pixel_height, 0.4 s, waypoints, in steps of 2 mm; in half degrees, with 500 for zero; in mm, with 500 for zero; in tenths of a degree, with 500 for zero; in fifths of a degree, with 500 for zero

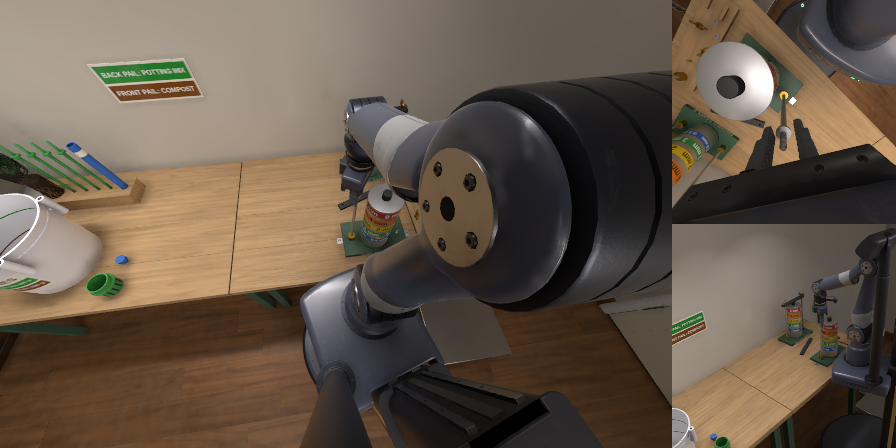R 55 480 357, 0 100 0, -42 0 -91, 29. Base. Head -23 61. Camera 1555, 0 87 49, 100 0 0

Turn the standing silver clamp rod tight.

R356194538500397500500 B500500500
